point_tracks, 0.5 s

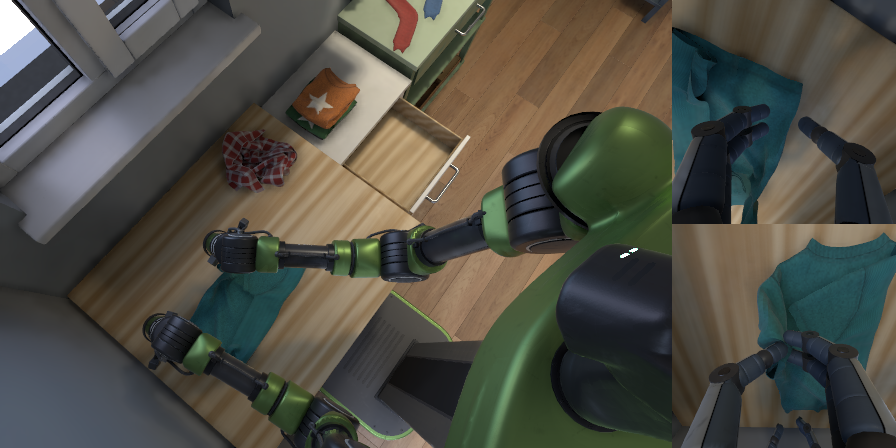R -267 88 1073, -3 29 96, 86 50 -12, 0, tips 0 -4 141, 12 8 145, -12 8 145. L -387 273 1044, -2 29 96, -95 -30 7, 31, tips 0 25 145, 12 -24 146, -12 -24 147. Base. Camera 1918, 3 -28 -96
0: (221.7, 246.3, 0.958)
1: (229.0, 255.2, 1.074)
2: (235.4, 259.1, 1.072)
3: (0.000, -0.004, 0.141)
4: (0.012, 0.008, 0.145)
5: (-0.012, 0.008, 0.145)
10: (163.6, 329.0, 0.929)
11: (172.3, 327.9, 1.046)
12: (191.1, 334.3, 1.042)
13: (0.000, 0.025, 0.145)
14: (0.012, -0.024, 0.146)
15: (-0.012, -0.024, 0.147)
base: (0.000, 0.000, 0.000)

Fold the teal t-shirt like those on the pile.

0: (231.1, 251.5, 0.951)
1: (237.8, 259.7, 1.067)
2: (244.0, 264.1, 1.065)
3: (0.000, 0.011, 0.132)
4: (0.012, -0.007, 0.137)
5: (-0.012, -0.007, 0.138)
10: (163.6, 329.0, 0.929)
11: (172.4, 327.9, 1.046)
12: (191.0, 334.3, 1.042)
14: (0.012, -0.023, 0.146)
